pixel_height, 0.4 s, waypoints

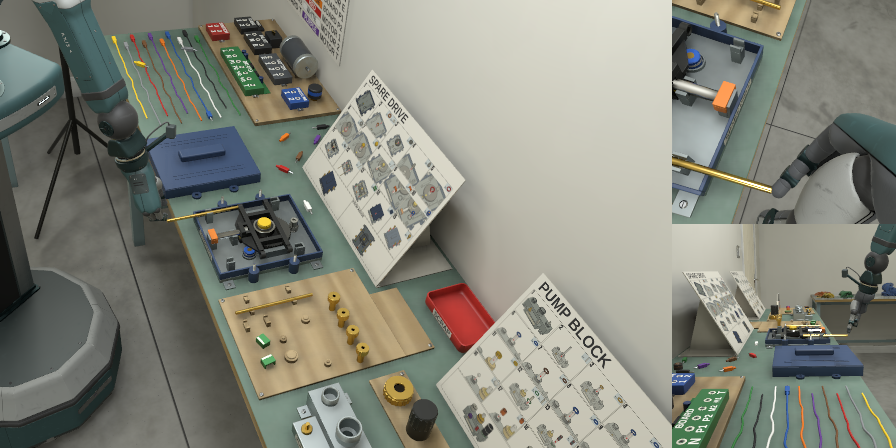R -239 1051 1162, 21 84 51, 16 48 -86, 5, tips 14 32 124, 15 62 125, 7 44 68. Base. Camera 1109, 8 67 74, 99 -12 0

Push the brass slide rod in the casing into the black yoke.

R166212042500500501500t500500500i500500500m499500506 B500500500
